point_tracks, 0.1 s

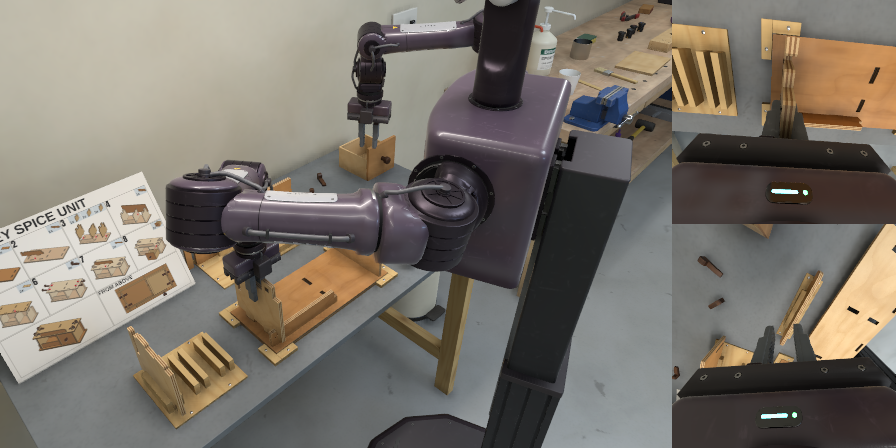R 90 -226 1459, 1 80 60, 97 15 -22, 24. L -169 147 1124, 1 80 60, 71 -43 56, 9. Base. Camera 901, -1 -80 -60
0: (368.7, 100.9, 1.387)
1: (359.6, 140.7, 1.464)
2: (375.3, 142.5, 1.455)
10: (249.8, 248.5, 1.052)
11: (261.2, 288.5, 1.132)
12: (250.4, 295.2, 1.116)
base: (0.000, 0.000, 0.000)

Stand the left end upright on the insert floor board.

0: (368.7, 100.9, 1.387)
1: (359.6, 140.7, 1.464)
2: (375.3, 142.5, 1.454)
10: (249.4, 248.6, 1.051)
11: (259.1, 289.6, 1.129)
12: (251.7, 294.3, 1.118)
